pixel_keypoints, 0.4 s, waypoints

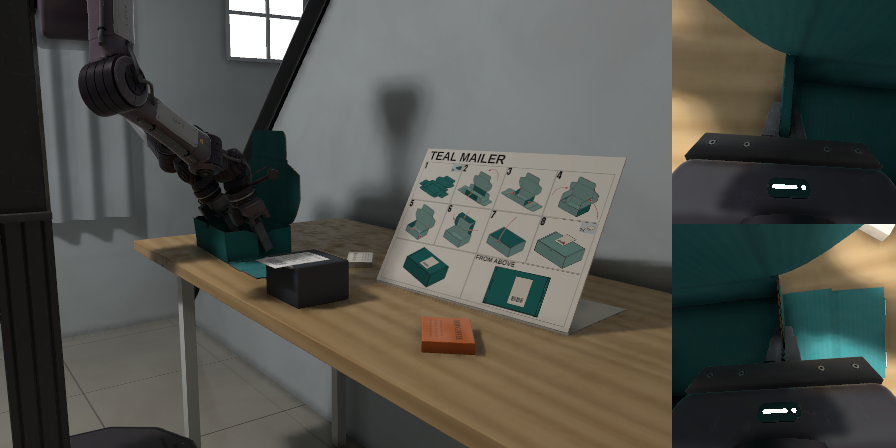R -165 49 1448, 37 86 34, 47 15 -87, 2. L -272 23 1660, 46 80 39, 49 15 -86, 9. Base. Camera 329, 0 -99 -17

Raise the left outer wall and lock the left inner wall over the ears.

R408464501428530498430532503 L375466501400519503397518499 B500500500
